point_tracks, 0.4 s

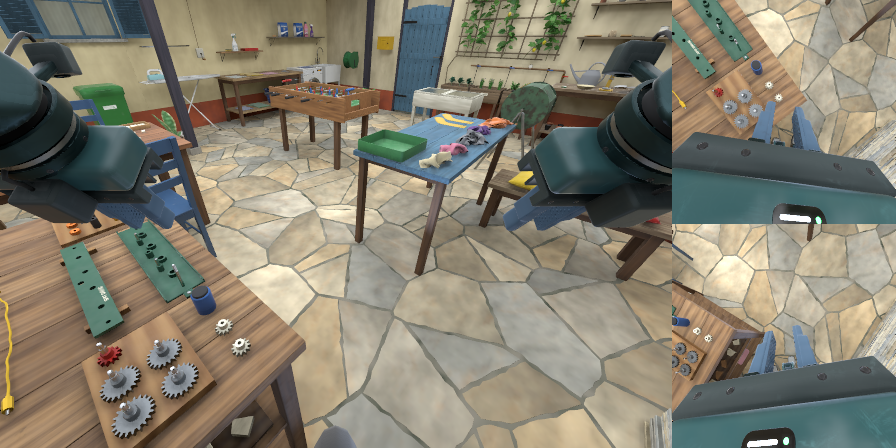R 223 -6 302, 0 41 91, 100 -1 1, 25. L -219 -8 307, 0 42 91, 100 1 0, 25. Base. Head 0 35. Camera 578, 0 -81 -58
0: (639.9, 147.8, 0.193)
1: (509.5, 218.0, 0.302)
2: (548.7, 217.6, 0.302)
10: (44.7, 145.3, 0.198)
11: (166.9, 216.2, 0.307)
12: (128.1, 215.9, 0.307)
base: (0.000, 0.000, 0.000)
head: (-0.002, 0.618)

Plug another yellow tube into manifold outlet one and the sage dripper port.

0: (642.7, 147.9, 0.191)
1: (510.4, 218.2, 0.300)
2: (549.8, 217.9, 0.301)
10: (42.2, 145.6, 0.196)
11: (165.9, 216.6, 0.305)
12: (126.9, 216.2, 0.306)
base: (0.030, 0.006, 0.051)
